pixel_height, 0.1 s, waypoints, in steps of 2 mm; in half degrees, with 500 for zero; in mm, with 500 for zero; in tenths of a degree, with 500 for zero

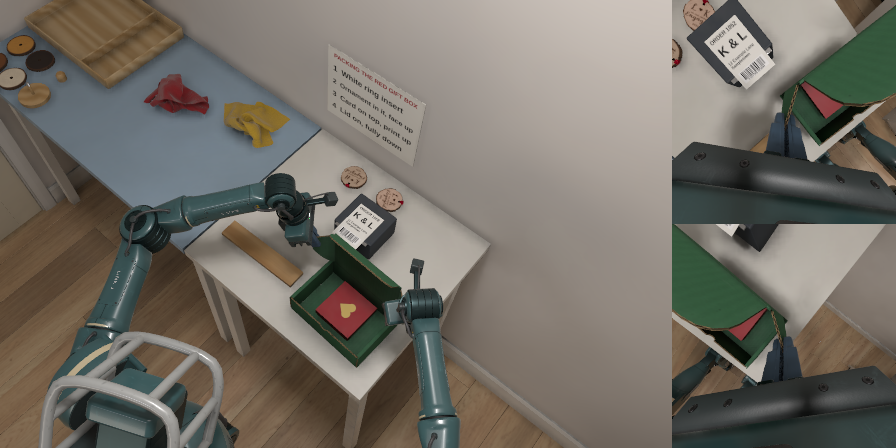R 174 1244 534, -3 94 33, 99 -2 16, 2. L -22 1249 716, 33 94 -1, -6 2 -100, 2. Base. Camera 2215, 2 85 52, 100 -2 0

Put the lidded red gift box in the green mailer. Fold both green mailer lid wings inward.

R397313485503528499501 L314244483501472498501 B500500500
